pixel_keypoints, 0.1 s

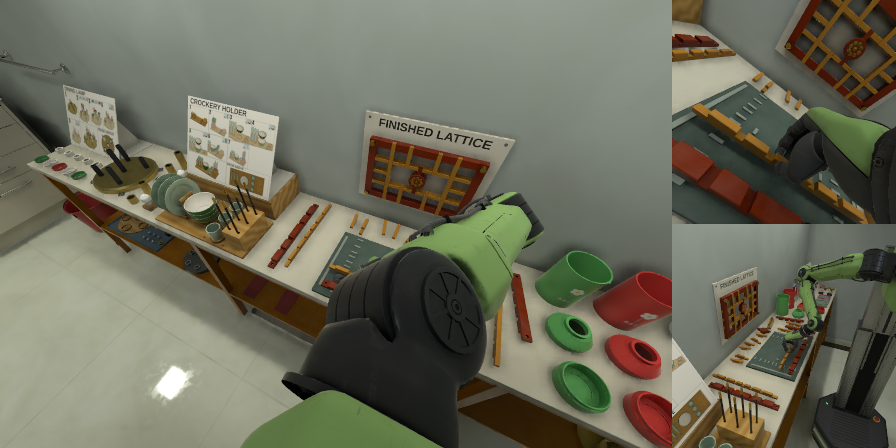R 112 176 774, 4 62 79, 40 -73 55, 7, tips 15 36 124, 23 58 125, 6 57 125, -10 36 63. Base. Head -65 48. Camera 746, 0 -67 -74

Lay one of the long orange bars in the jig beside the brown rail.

R538556510534588511536581504t502517494i499492497m499491496r500500500 B500500500 E501500
